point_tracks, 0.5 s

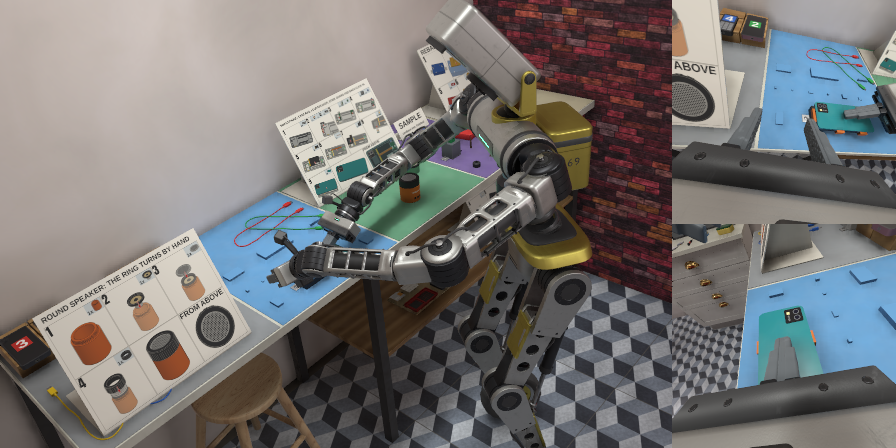R -43 87 1902, -53 82 -19, -70 -31 64, 0. L -131 120 1690, -43 18 89, 78 -41 46, 60. Base. Camera 1125, -13 -84 -53
0: (342.6, 218.7, 1.924)
1: (322.1, 255.6, 1.895)
2: (317.1, 253.2, 1.908)
10: (300.4, 265.3, 1.584)
11: (294.9, 264.4, 1.709)
12: (268.4, 278.8, 1.672)
base: (0.000, 0.000, 0.000)

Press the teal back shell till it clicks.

0: (342.5, 215.5, 1.920)
1: (323.3, 253.6, 1.896)
2: (318.3, 251.2, 1.909)
10: (299.5, 265.8, 1.585)
11: (294.2, 265.0, 1.710)
12: (267.7, 279.4, 1.673)
